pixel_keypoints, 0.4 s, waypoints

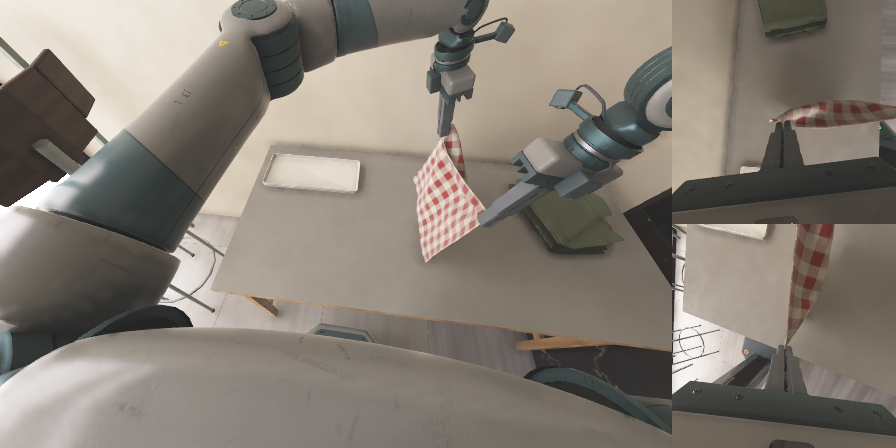R 301 -10 444, -24 52 82, 97 10 22, 2. L 284 -249 593, 29 48 83, 8 85 -53, 2. Base. Head 8 58. Camera 696, 0 -53 -85

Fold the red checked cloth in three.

R711429500646490501653492498 L611292500607362503605356496 B500500500
